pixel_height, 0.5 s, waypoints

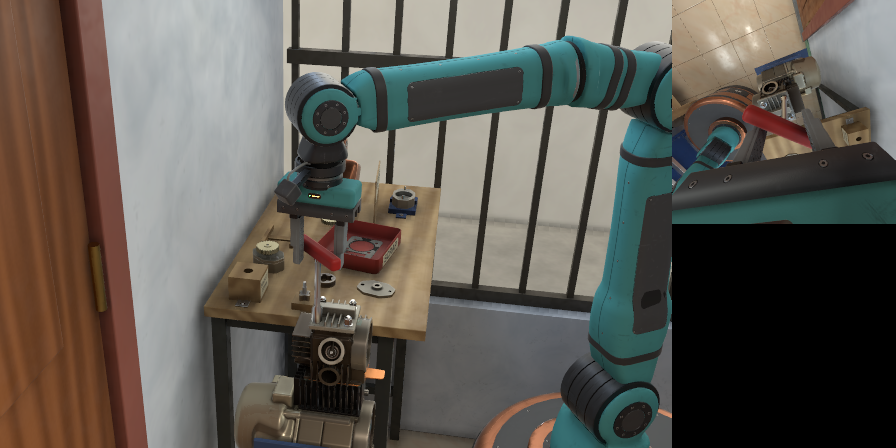R -13 503 965, 0 100 0, -96 0 27, 50. Base. Camera 712, 1 42 91, 100 -3 0

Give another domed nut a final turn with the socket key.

R318257207500475500450 B500500499
